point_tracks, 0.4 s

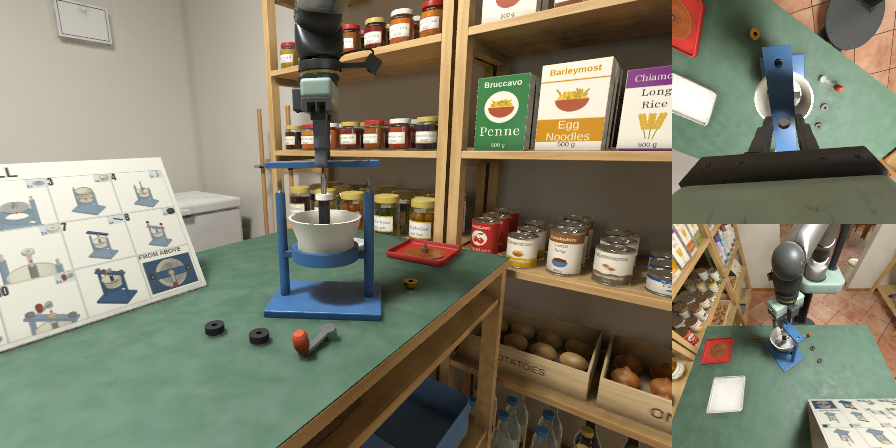R -22 -111 612, 2 97 23, -10 23 -97, 32. Base. Camera 292, -2 -97 -22
0: (319.6, 82.6, 0.585)
1: (323.8, 156.8, 0.637)
2: (319.8, 158.4, 0.587)
base: (0.000, 0.000, 0.000)

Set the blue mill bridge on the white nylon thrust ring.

0: (320.1, 98.7, 0.592)
1: (323.4, 171.7, 0.628)
2: (321.7, 172.7, 0.608)
